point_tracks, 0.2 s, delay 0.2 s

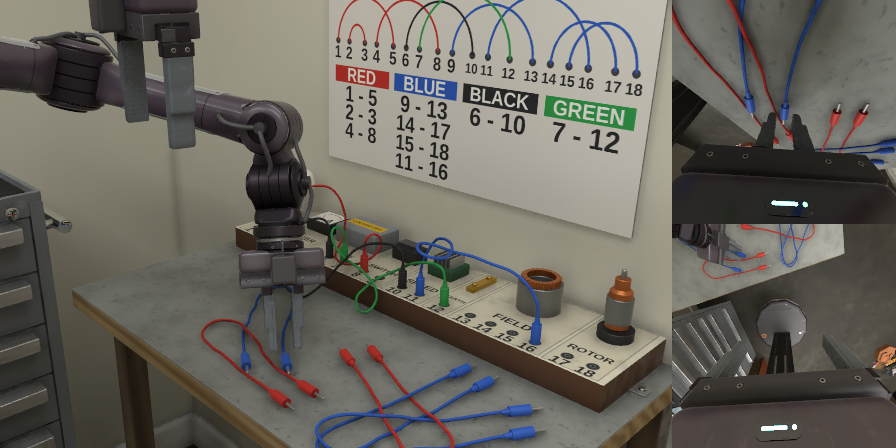R -157 -91 641, 0 94 34, 52 29 -80, 110. L -68 155 972, 5 100 -2, 98 -5 17, 22. Base. Camera 512, 0 -94 -34
0: (144.7, -25.6, 0.600)
1: (134.0, 106.8, 0.693)
2: (182.6, 133.3, 0.589)
10: (279.3, 249.0, 0.975)
11: (299.5, 338.1, 0.976)
12: (268.1, 340.4, 0.969)
base: (0.000, 0.000, 0.000)

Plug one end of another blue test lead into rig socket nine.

0: (144.6, -25.6, 0.600)
1: (133.8, 106.8, 0.693)
2: (182.3, 133.3, 0.589)
10: (278.7, 263.7, 0.981)
11: (297.3, 352.2, 0.981)
12: (270.3, 354.4, 0.975)
